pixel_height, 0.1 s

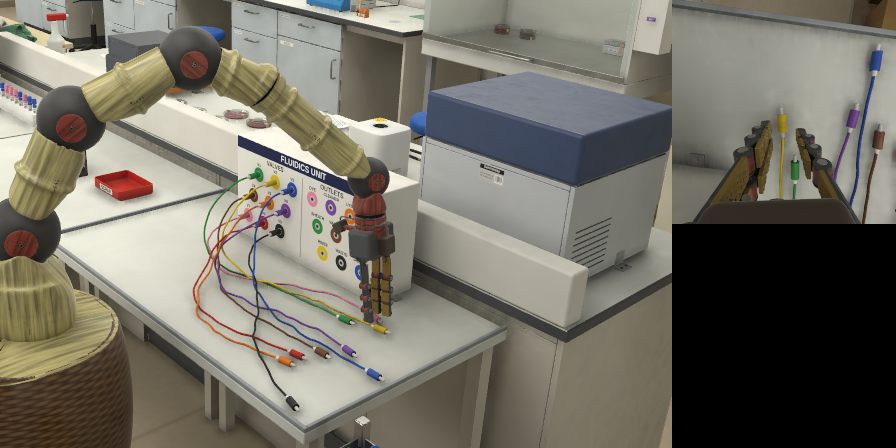R 117 839 1522, 10 99 -9, -61 -1 -79, 33. Base. Camera 889, 2 39 92, 100 -4 0

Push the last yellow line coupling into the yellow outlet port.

R373309047500500499525 B500500500
